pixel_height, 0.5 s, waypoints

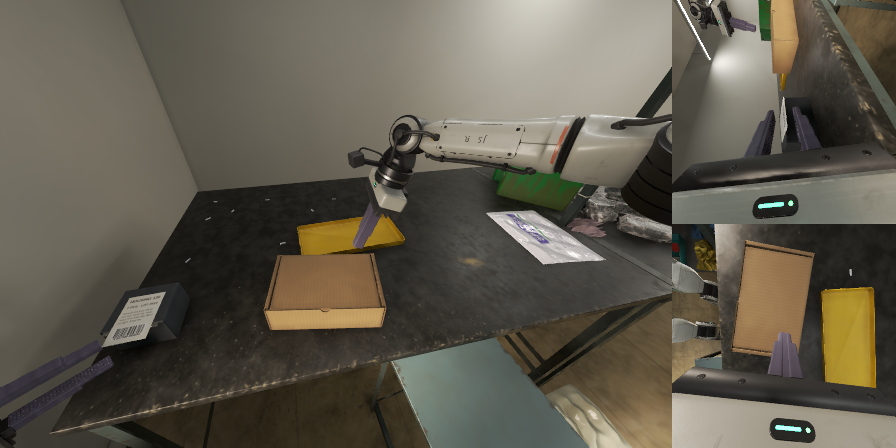R 56 357 408, -30 95 -1, -4 0 100, 0. L -441 446 185, 60 14 79, 5 98 -21, 34. Base. Head 0 37. Camera 529, 0 60 80, 100 0 0

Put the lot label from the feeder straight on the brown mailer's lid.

R358241171500500500501 L117338083500501500500 B500500500 E500500
